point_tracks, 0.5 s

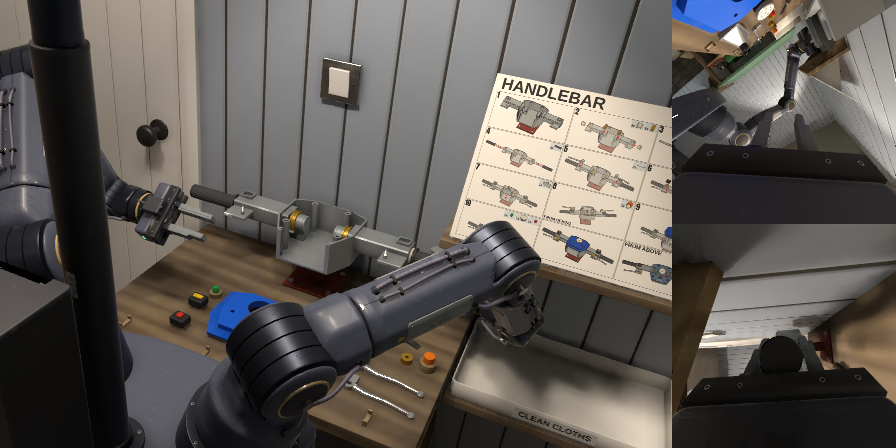R 204 78 1320, -58 -45 68, -9 86 50, 40. L -252 6 1224, 91 27 -31, 37 -87 32, 30. Base. Camera 850, 9 -86 -50
0: (477.1, 291.4, 1.239)
1: (436.7, 248.7, 1.305)
2: (432.0, 273.0, 1.335)
10: (151.0, 209.4, 1.262)
11: (208.3, 214.9, 1.232)
12: (196.9, 237.7, 1.216)
base: (0.000, 0.000, 0.000)

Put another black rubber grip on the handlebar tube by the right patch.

0: (480.3, 301.2, 1.213)
1: (439.4, 255.4, 1.278)
2: (433.7, 283.2, 1.311)
10: (150.9, 209.4, 1.262)
11: (208.2, 214.9, 1.233)
12: (196.7, 237.6, 1.217)
